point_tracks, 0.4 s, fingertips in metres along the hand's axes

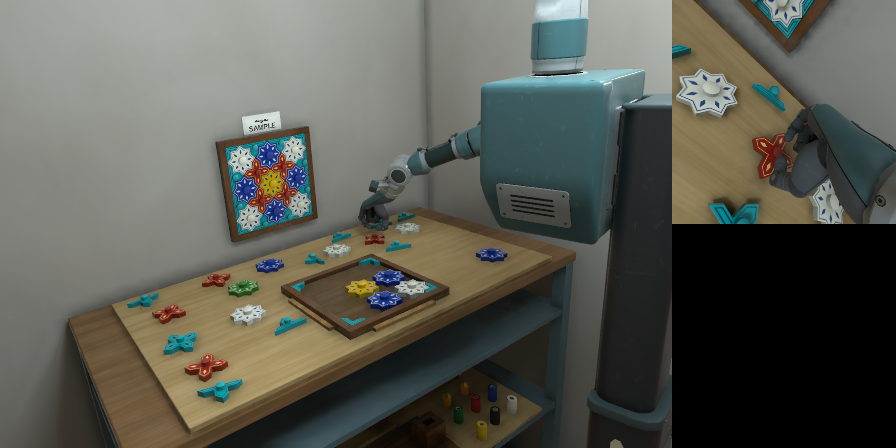R 118 21 1547, 8 95 30, -69 -17 70, 12, tips 18 27 107, 18 66 108, 6 43 74, -10 40 66, -21 39 60. Base. Camera 580, -8 -94 -33
0: (371.3, 191.7, 1.510)
1: (377.6, 230.7, 1.536)
2: (369.7, 228.9, 1.558)
3 thumb: (0.018, 0.027, 0.107)
4 index: (0.018, 0.066, 0.108)
5 middle: (0.006, 0.043, 0.074)
6 ring: (-0.010, 0.040, 0.066)
7 little: (-0.021, 0.039, 0.060)
base: (0.000, 0.000, 0.000)

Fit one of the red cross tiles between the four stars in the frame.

0: (371.4, 193.5, 1.516)
1: (377.6, 232.3, 1.541)
2: (369.7, 230.4, 1.564)
3 thumb: (0.018, 0.028, 0.107)
4 index: (0.017, 0.066, 0.108)
5 middle: (0.006, 0.043, 0.073)
6 ring: (-0.010, 0.041, 0.066)
7 little: (-0.021, 0.039, 0.059)
